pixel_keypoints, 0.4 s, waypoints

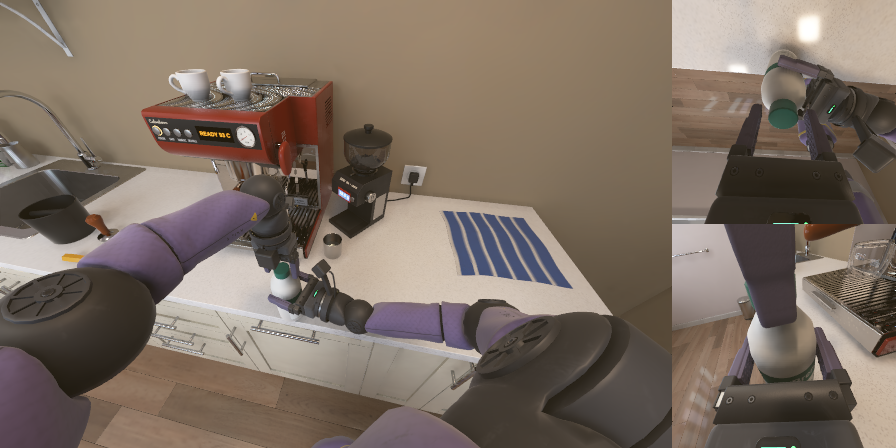R -116 138 500, -91 -25 33, 41 -61 68, 63. L -110 91 453, 0 74 67, 97 16 -18, 49. Camera 543, 0 -75 -67

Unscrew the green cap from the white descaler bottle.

R496620499437612503456571494 L433500497449567508440564489
